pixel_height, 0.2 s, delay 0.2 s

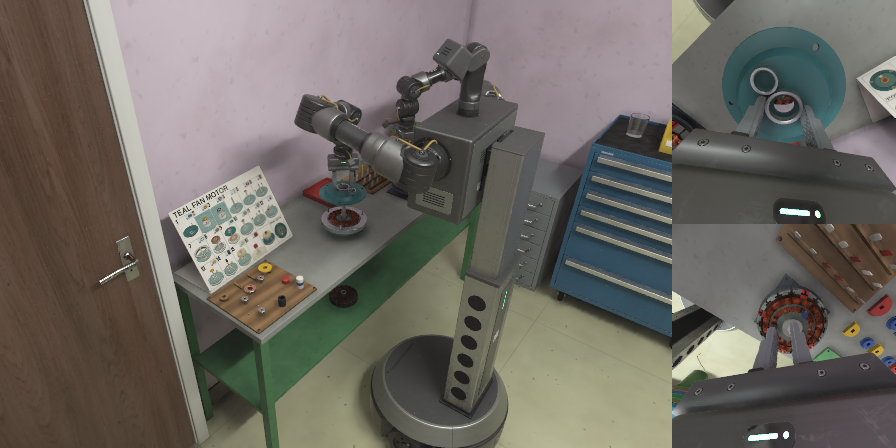R 286 937 1962, 0 100 -1, -18 1 98, 19. L 25 930 1678, 0 100 0, -100 0 -9, 49. Base. Camera 1121, 0 55 84, 100 0 0

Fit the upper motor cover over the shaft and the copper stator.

R403153185 L343201114500499500490 B500500500
